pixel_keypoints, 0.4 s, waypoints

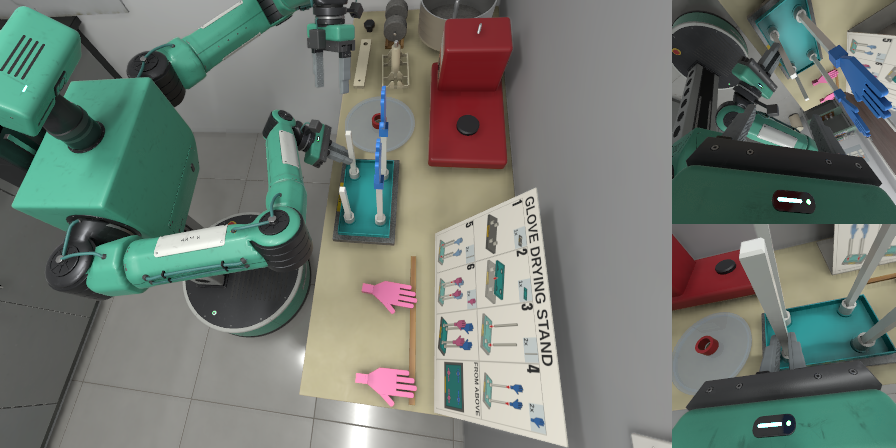R 34 -189 974, 87 28 40, -13 92 -37, 12. L -11 -322 794, 2 83 55, 63 42 -65, 81. Base. Camera 1739, -13 -39 -91

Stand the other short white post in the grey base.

R474380511512398509510408514 L493202500 B500500500
